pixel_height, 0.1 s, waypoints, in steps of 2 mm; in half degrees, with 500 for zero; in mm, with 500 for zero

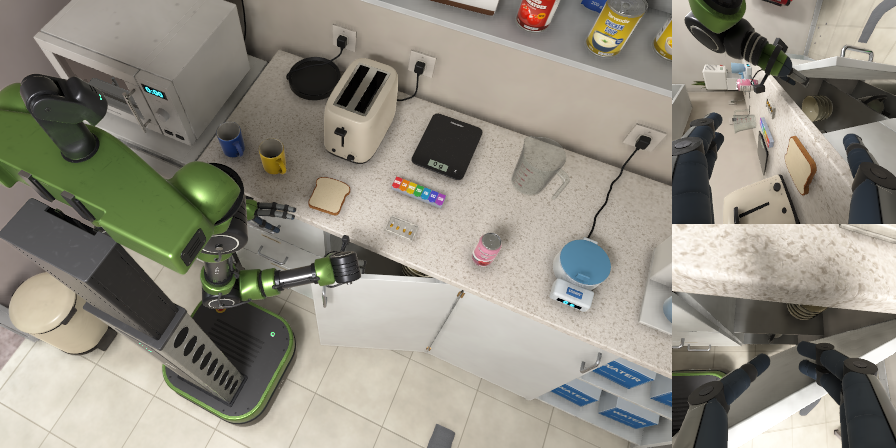R 34 1485 637, 39 86 33, 89 -27 -35, 30, tips 0 -24 146, 12 23 146, -12 23 147. L -178 1336 712, 90 42 -12, -41 91 10, 126, tips 0 75 145, 12 -74 147, -12 -74 147. Camera 2430, -1 88 47, 100 1 0

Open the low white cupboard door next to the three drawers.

R352267455495505509501t500500500i500500500m500500500 L281220547
